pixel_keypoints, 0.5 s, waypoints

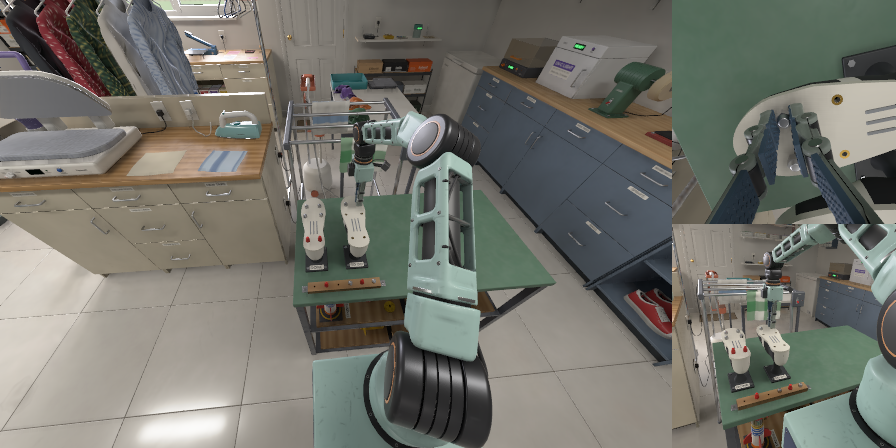R 92 -98 906, -1 67 74, 13 74 -66, 13. Base. Camera 782, 0 -67 -74

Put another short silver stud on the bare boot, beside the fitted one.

R524426501524462492519464509 B500500500
